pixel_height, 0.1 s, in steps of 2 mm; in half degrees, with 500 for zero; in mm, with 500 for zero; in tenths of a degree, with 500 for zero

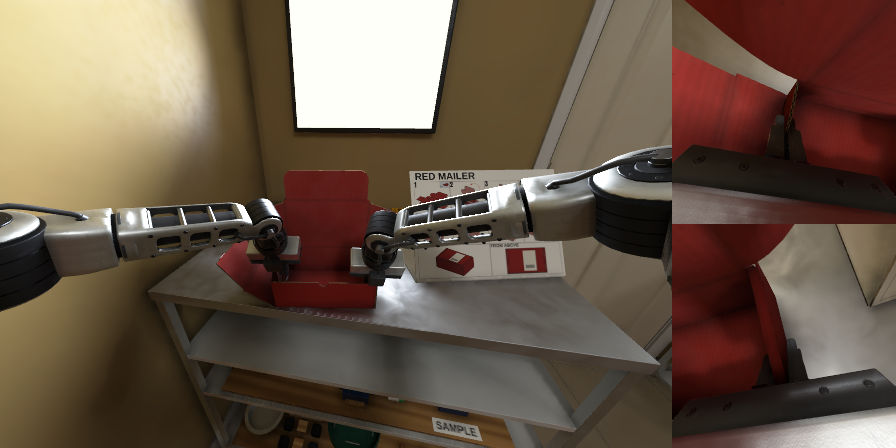R 88 371 445, 1 90 43, 100 2 -6, 10. L -136 355 477, 0 89 46, 100 0 -1, 2. Base. Camera 1257, 0 43 90, 100 0 0

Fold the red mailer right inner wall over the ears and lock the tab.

R371289430503500498498 L283269448499500500498 B500500500
